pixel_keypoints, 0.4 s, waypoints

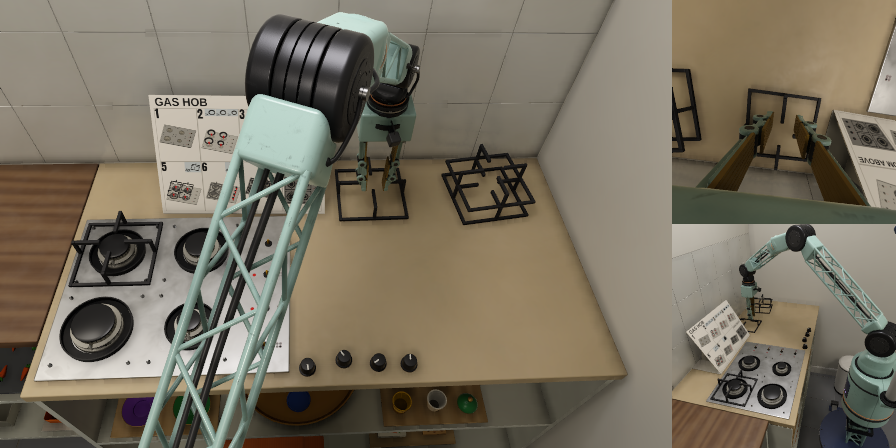R 99 -111 1244, -5 62 78, -100 2 -7, 42. Camera 1005, 3 -61 -79

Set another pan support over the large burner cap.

R541396524549446522525446523
